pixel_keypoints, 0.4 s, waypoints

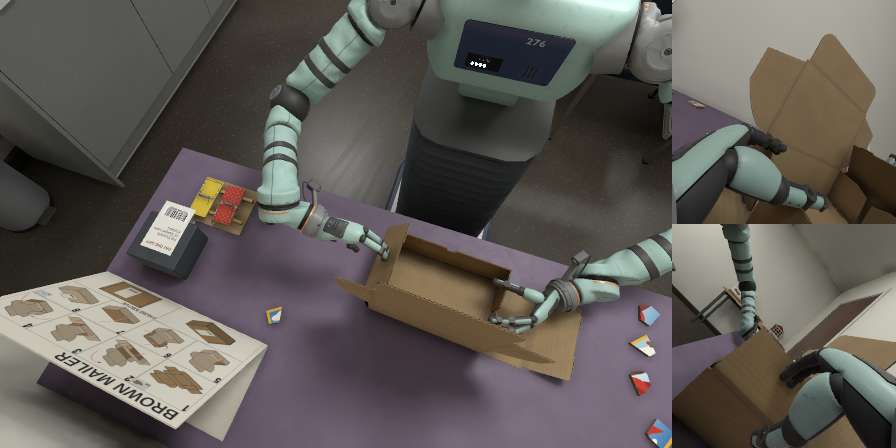R 66 53 778, 53 54 65, 74 8 -67, 59, tips 13 3 104, 18 75 106, 3 75 105. L 311 149 764, -94 -20 28, 33 -79 52, 66, tips 25 -6 107, 18 -83 106, 9 -87 105. Base. Camera 850, -6 -41 -91

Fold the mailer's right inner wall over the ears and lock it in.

R525511514538553512569561521t500500500i500501500m501500500 L723638512660583513654646511t488506499i500500500m494501500 B500500500
